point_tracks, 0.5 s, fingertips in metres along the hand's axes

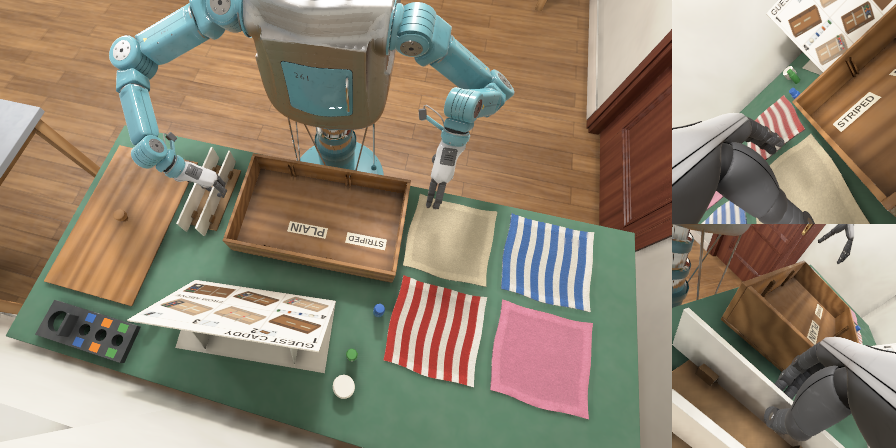R -374 -106 1140, 4 37 93, 97 22 -14, 18, tips 15 32 123, 21 64 125, 4 66 125. L 260 -104 983, 4 37 93, 21 -91 35, 96, tips 15 12 123, 21 -106 124, 4 -106 125. Base. Camera 1063, -4 -37 -93
0: (198.3, 168.8, 1.028)
1: (207.7, 187.4, 1.142)
2: (219.1, 190.0, 1.137)
3 thumb: (0.015, 0.032, 0.123)
4 index: (0.021, 0.064, 0.125)
5 middle: (0.004, 0.066, 0.125)
10: (443.4, 159.9, 0.871)
11: (435.4, 165.1, 1.003)
12: (430.4, 203.3, 0.962)
13 thumb: (0.015, 0.012, 0.123)
14 index: (0.021, -0.106, 0.124)
15 middle: (0.004, -0.106, 0.125)
base: (0.000, 0.000, 0.000)

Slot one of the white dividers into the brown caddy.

0: (198.8, 169.4, 1.031)
1: (209.1, 188.1, 1.144)
2: (218.3, 190.2, 1.140)
3 thumb: (0.015, 0.035, 0.124)
4 index: (0.021, 0.060, 0.125)
5 middle: (0.004, 0.060, 0.125)
